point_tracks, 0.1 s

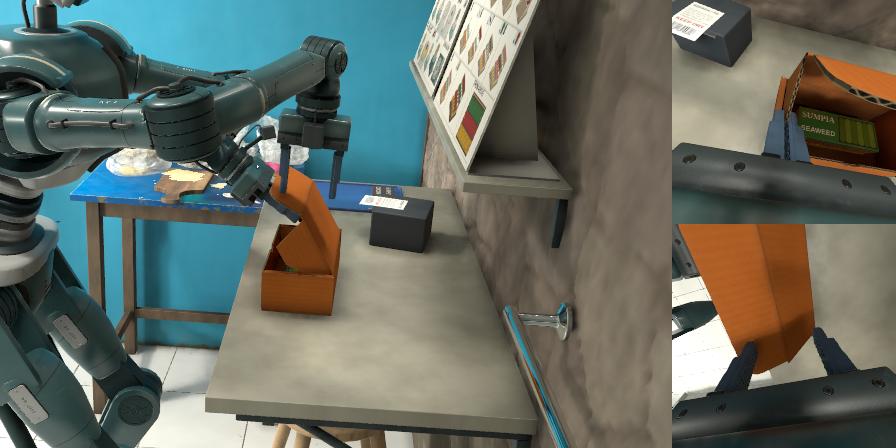R -45 -59 1310, -12 93 35, 99 12 1, 68. L -77 -18 1484, 75 63 19, -6 35 -93, 3. Base. Camera 603, 7 -93 -35
0: (315.3, 113.9, 1.269)
1: (280.0, 183.3, 1.310)
2: (334.4, 190.0, 1.311)
10: (242.2, 170.9, 1.462)
11: (292.4, 215.1, 1.474)
12: (293.8, 211.0, 1.495)
base: (0.000, 0.000, 0.000)

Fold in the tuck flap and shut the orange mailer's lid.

0: (312.7, 123.5, 1.275)
1: (276.3, 191.7, 1.315)
2: (330.6, 199.3, 1.316)
10: (242.8, 170.3, 1.461)
11: (292.8, 214.8, 1.473)
12: (294.2, 210.4, 1.495)
